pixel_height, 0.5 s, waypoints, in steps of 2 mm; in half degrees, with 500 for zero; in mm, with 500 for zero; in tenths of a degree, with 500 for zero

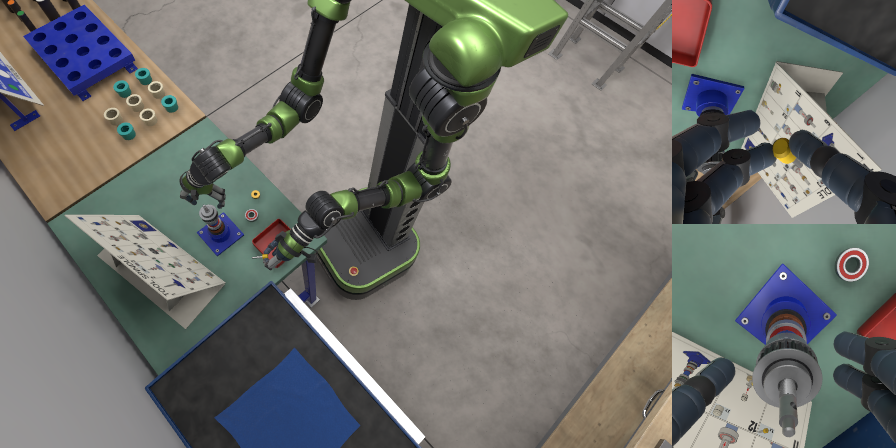R -373 1205 597, 0 100 0, 100 0 0, 64, tips 0 -41 146, 12 40 147, -12 40 147. L -155 1126 389, -57 82 -2, -33 -26 -91, 12, tips 0 12 146, 12 -24 147, -12 -11 147. Base. Camera 2257, 2 92 40, 100 -3 0

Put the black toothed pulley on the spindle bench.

R206212512500499500499t500500500i500500500m500500500 L269256565500499500488t500492497i500500500m500512496 B500500500
